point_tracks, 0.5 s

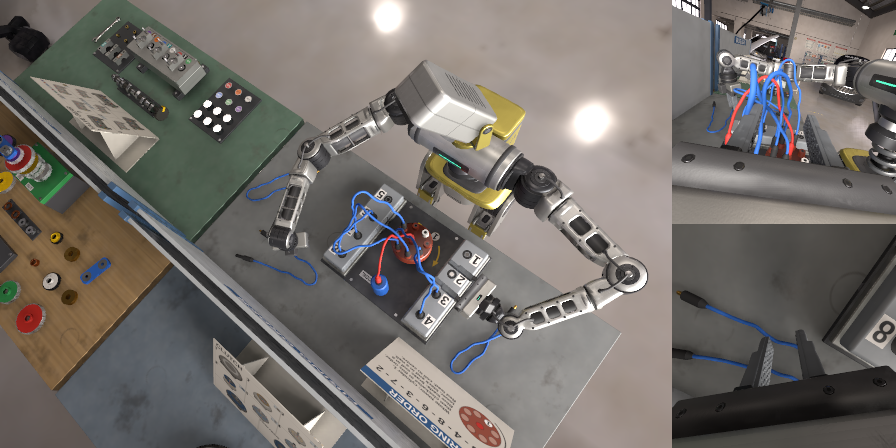R -128 70 1558, 16 15 98, 98 -11 -15, 29. L 292 130 1243, -72 -62 30, 68 -72 15, 51. Base. Camera 1539, -16 -35 -92
0: (287.6, 239.8, 1.441)
1: (289.8, 244.4, 1.562)
2: (303.9, 243.0, 1.555)
10: (481.0, 301.7, 1.206)
11: (452.7, 261.9, 1.248)
12: (435.8, 281.2, 1.237)
base: (0.000, 0.000, 0.000)

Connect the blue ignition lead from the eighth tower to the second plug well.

0: (282.1, 229.9, 1.452)
1: (286.3, 237.9, 1.571)
2: (298.3, 244.0, 1.556)
10: (481.0, 301.6, 1.206)
11: (452.7, 261.9, 1.248)
12: (435.8, 281.2, 1.237)
